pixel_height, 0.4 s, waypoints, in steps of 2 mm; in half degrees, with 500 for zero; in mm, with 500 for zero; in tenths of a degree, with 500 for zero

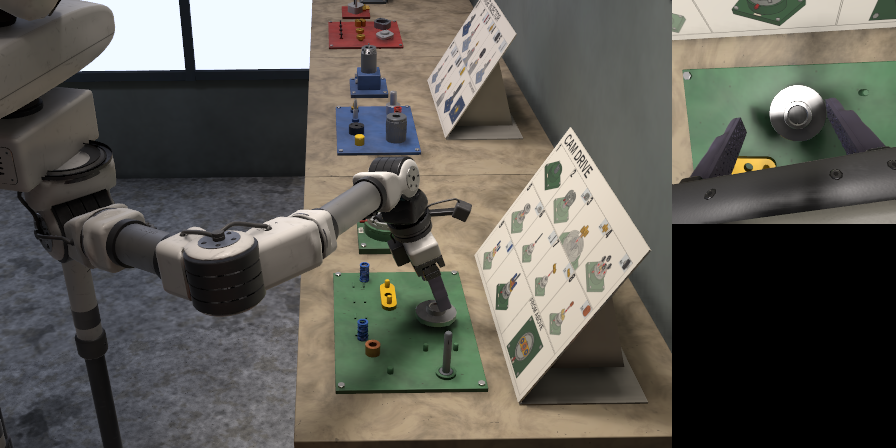R 158 788 1198, 33 94 7, 20 1 -98, 84. Base. Camera 1734, 0 49 87, 100 1 0

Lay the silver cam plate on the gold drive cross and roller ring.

R436291473500496500500
